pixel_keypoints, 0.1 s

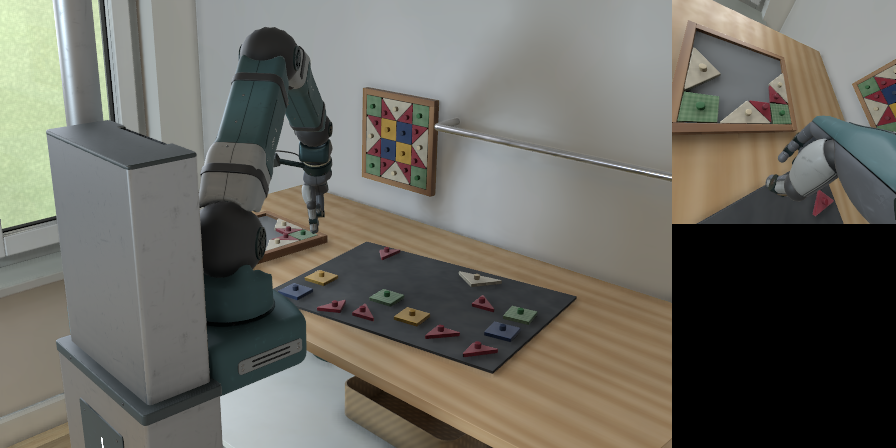R -47 6 1833, 2 100 3, 8 -3 100, 12, tips 15 28 124, 15 66 125, 6 43 74. Base. Camera 710, 0 -94 -34

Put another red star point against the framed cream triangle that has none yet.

R478428488488508480486509484t500500500i500500500m500500500 B500500500
